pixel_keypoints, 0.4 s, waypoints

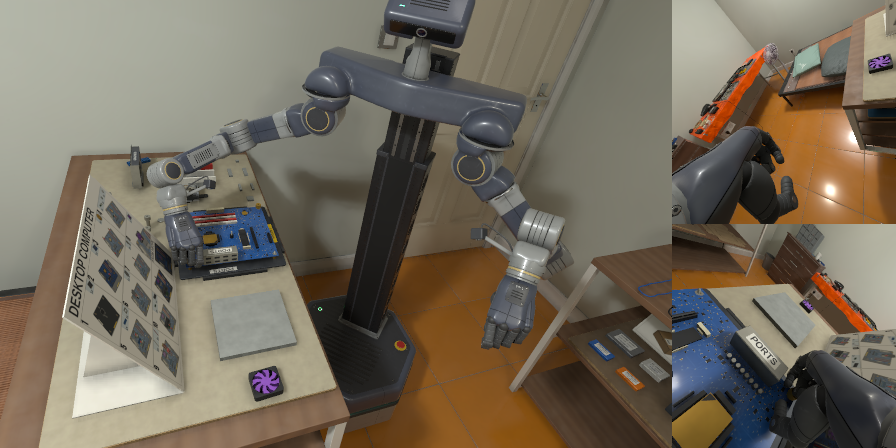R -375 99 1084, -14 80 58, 57 55 -61, 9, tips 19 30 107, 18 64 107, 7 44 75, -10 40 66, -22 40 59. L 296 226 816, -14 80 58, 42 -48 77, 10, tips 18 -29 107, 17 -64 108, 6 -44 74, -10 -40 66, -22 -39 59. Base. Camera 797, 14 -80 -58

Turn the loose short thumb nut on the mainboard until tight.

R343504487344553490349565485t500500500i501500500m500500500r500500500l500500500 L671605500649660503647679497t500500500i500500500m500500500r500499499l500500500 B500500501
